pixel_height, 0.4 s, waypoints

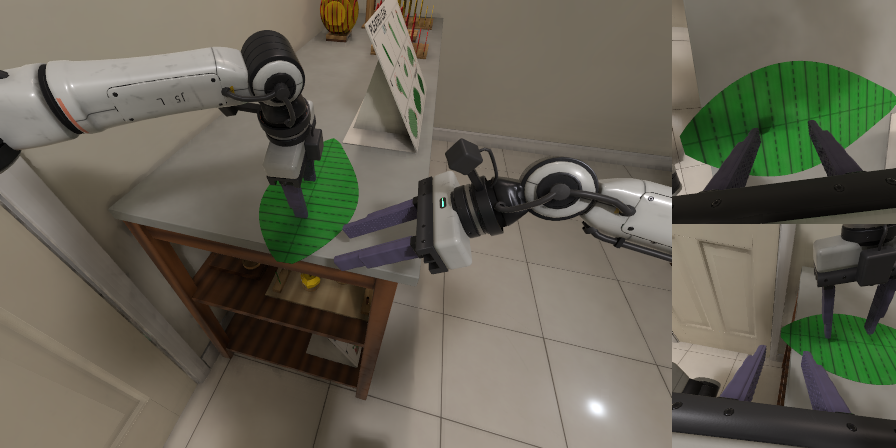R 20 340 286, -80 57 18, 22 0 98, 53. L -59 363 436, 5 95 30, 15 -31 94, 72. Base. Head 10 46. Camera 404, 0 72 70, 100 0 0

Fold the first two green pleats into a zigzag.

R313242041500498500500 L293215042509503498500 B500500500
